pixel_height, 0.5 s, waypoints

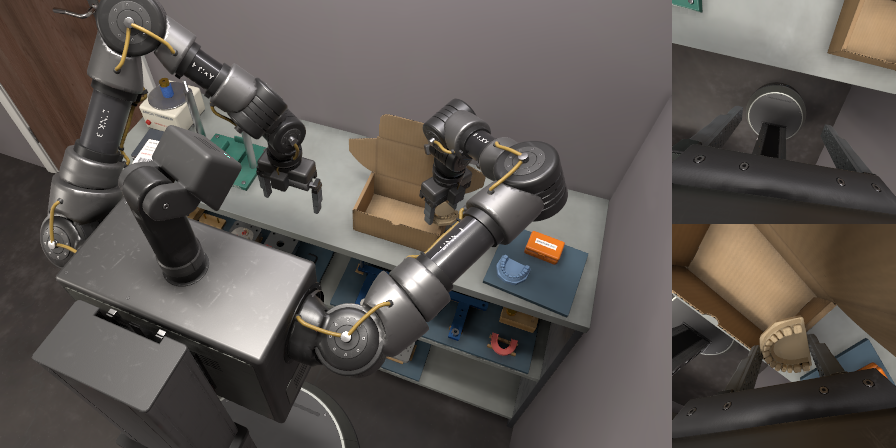R 210 1009 785, 0 100 0, 83 0 56, 63. L -130 902 746, 0 100 0, 92 0 -40, 110. Base. Camera 1123, -3 80 60, 100 4 0

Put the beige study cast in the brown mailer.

R387192107500434500487 L291198221
